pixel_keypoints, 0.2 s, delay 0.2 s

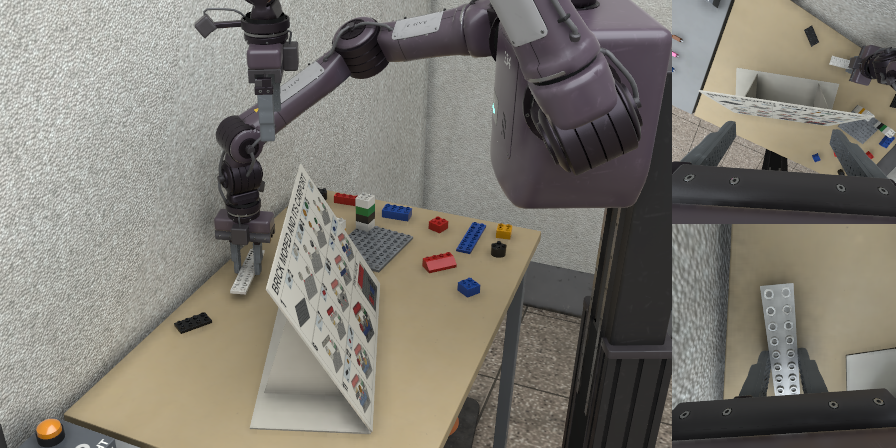R -179 87 1658, 1 88 48, 99 6 -14, 31. L -98 -161 1237, 2 88 48, 1 -48 88, 110. Base. Camera 902, -1 -87 -48

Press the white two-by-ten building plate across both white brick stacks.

R425445497424523496433525498 L431224500438318500432365500 B500500500
